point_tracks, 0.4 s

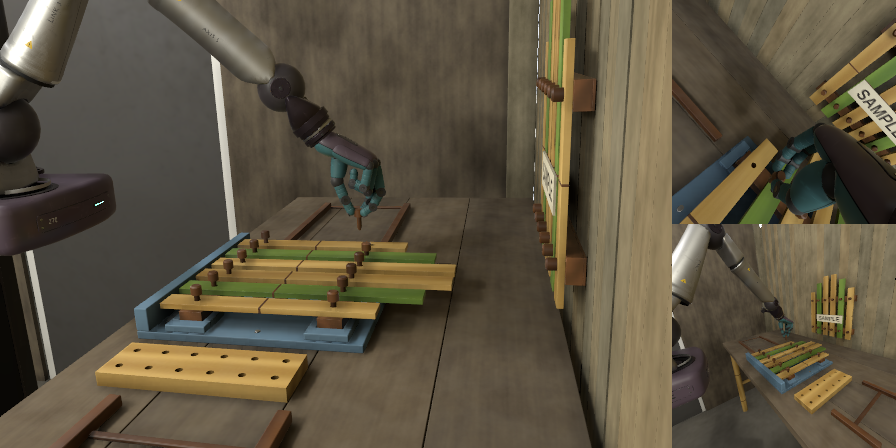R 37 -28 1052, 5 97 25, 100 -6 0, 7, tips 15 35 124, 24 57 125, 5 57 125, -10 43 56, -22 42 51. Base. Camera 362, -5 -96 -26
0: (353.6, 136.1, 1.021)
1: (348.9, 207.2, 1.052)
2: (364.9, 206.3, 1.052)
3: (0.015, 0.035, 0.124)
4: (0.024, 0.057, 0.125)
5: (0.005, 0.057, 0.125)
6: (-0.010, 0.043, 0.056)
7: (-0.022, 0.042, 0.051)
base: (0.000, 0.000, 0.000)

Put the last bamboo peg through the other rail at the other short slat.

0: (366.4, 142.6, 1.048)
1: (363.3, 211.6, 1.078)
2: (374.6, 210.8, 1.079)
3: (0.014, 0.046, 0.121)
4: (0.023, 0.054, 0.123)
5: (0.006, 0.051, 0.123)
6: (-0.010, 0.042, 0.056)
7: (-0.021, 0.041, 0.052)
